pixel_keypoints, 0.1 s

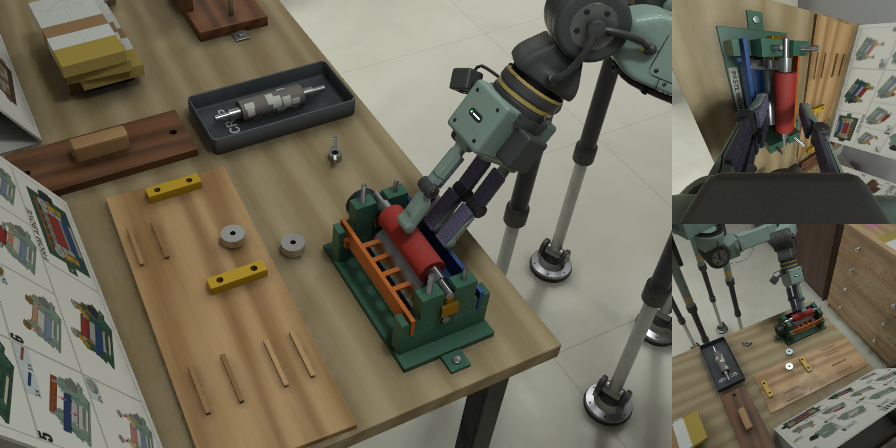R 97 -6 884, -54 74 40, -72 -15 -68, 39. Camera 1514, 2 -70 -72

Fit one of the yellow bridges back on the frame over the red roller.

R674302485622452488582437484
